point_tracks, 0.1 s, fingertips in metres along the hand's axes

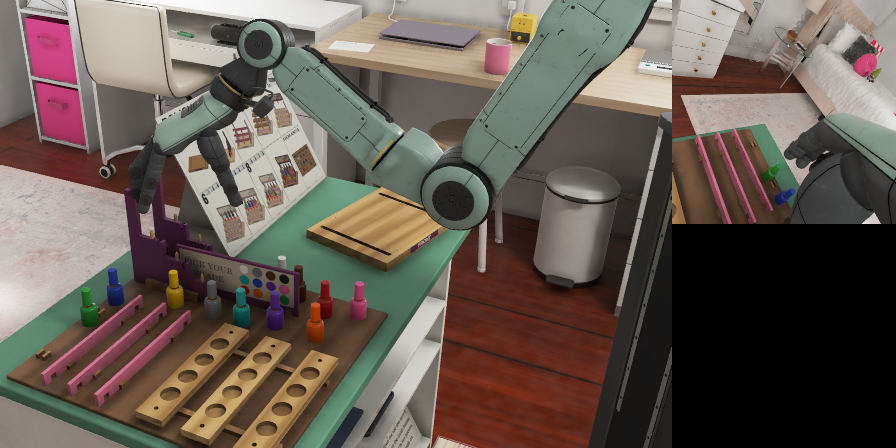R -222 -38 1198, -2 88 48, -99 5 -14, 115, tips 19 -13 148, 27 125 149, 5 126 150, -16 126 145. Base. Camera 803, 2 -88 -48
0: (182.5, 124.0, 1.140)
1: (233.1, 196.1, 1.207)
2: (142.6, 200.3, 1.188)
3 thumb: (0.019, -0.013, 0.148)
4 index: (0.027, 0.125, 0.149)
5 middle: (0.005, 0.126, 0.150)
6 ring: (-0.016, 0.126, 0.145)
base: (0.000, 0.000, 0.000)

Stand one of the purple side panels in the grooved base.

0: (183.2, 123.5, 1.139)
1: (233.7, 195.6, 1.207)
2: (143.1, 199.8, 1.188)
base: (0.000, 0.000, -0.066)
